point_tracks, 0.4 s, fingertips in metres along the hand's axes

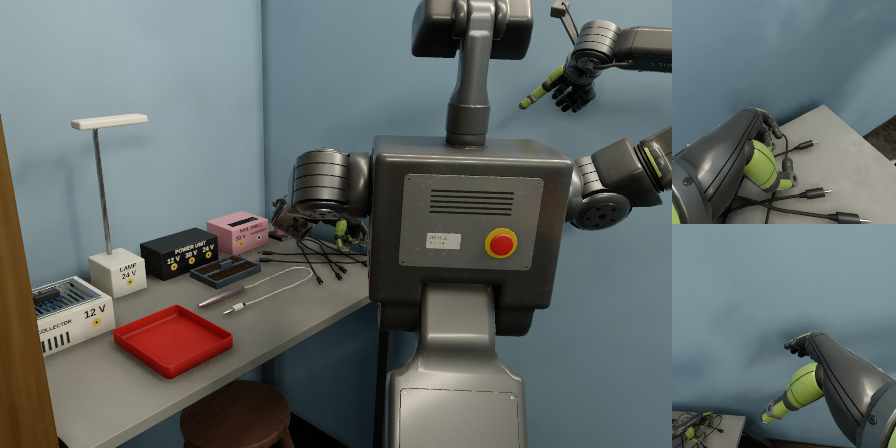R 421 -252 1126, -44 41 80, 79 -25 56, 96, tips 15 -12 123, 21 106 124, 4 106 125, -13 107 122, -28 104 102. L 56 77 1546, 27 96 -3, -77 19 -61, 20, tips 17 -23 106, 17 -71 108, 6 -44 74, -10 -40 66, -21 -39 60. Base. Camera 624, 2 -94 -33
0: (588.5, 61.6, 1.030)
1: (524.2, 103.2, 1.094)
2: (557.3, 96.2, 1.159)
3 thumb: (0.015, -0.012, 0.123)
4 index: (0.021, 0.106, 0.124)
5 middle: (0.004, 0.106, 0.125)
6 ring: (-0.013, 0.107, 0.122)
7 little: (-0.028, 0.104, 0.102)
10: (343.5, 209.1, 1.550)
11: (349.5, 251.9, 1.534)
12: (360.1, 248.8, 1.558)
13 thumb: (0.017, -0.023, 0.106)
14 index: (0.017, -0.071, 0.108)
15 middle: (0.006, -0.044, 0.074)
16 ring: (-0.010, -0.040, 0.066)
17 little: (-0.021, -0.039, 0.060)
base: (0.000, 0.000, 0.000)

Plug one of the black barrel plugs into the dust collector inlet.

0: (588.5, 61.6, 1.030)
1: (524.2, 103.2, 1.093)
2: (557.3, 96.1, 1.158)
10: (351.9, 216.4, 1.537)
11: (358.1, 259.6, 1.520)
12: (368.8, 256.4, 1.544)
13 thumb: (0.017, -0.022, 0.106)
